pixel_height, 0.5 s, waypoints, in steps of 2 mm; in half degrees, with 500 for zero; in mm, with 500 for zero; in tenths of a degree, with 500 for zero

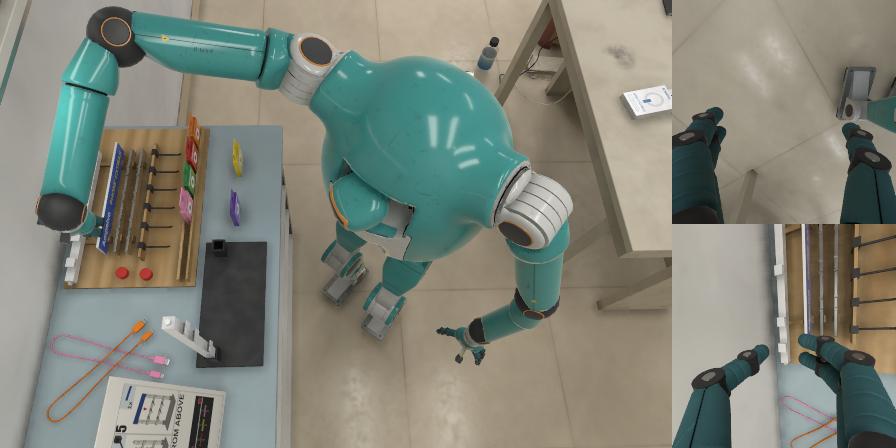R -527 947 399, -38 89 25, 92 39 2, 32, tips 0 -25 146, 12 24 146, -12 24 147. L 436 1565 258, 0 100 0, -80 0 60, 126, tips 0 75 145, 12 -74 147, -12 -74 147. Base. Camera 1916, 2 92 40, 100 -3 0

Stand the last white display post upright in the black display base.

R073225485499500500499t500500500i500500500m500500500 L459344176 B520510500
